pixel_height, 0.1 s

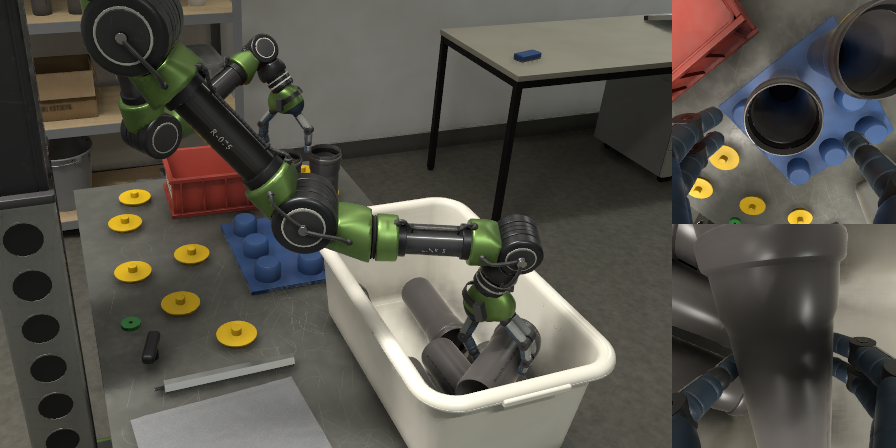R 320 864 1027, 27 94 -20, 79 -34 -51, 68, tips 0 -42 145, 12 43 147, -12 43 147. L -97 788 1745, 0 100 1, 93 1 -37, 102, tips 0 60 145, 12 -59 146, -12 -59 147. Base. Camera 1038, 2 50 86, 100 -4 0

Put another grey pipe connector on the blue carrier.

R490345182507493493485t500528493i500476496m500475496 L292142265493501496504t500502500i500498500m500498499 B500500500
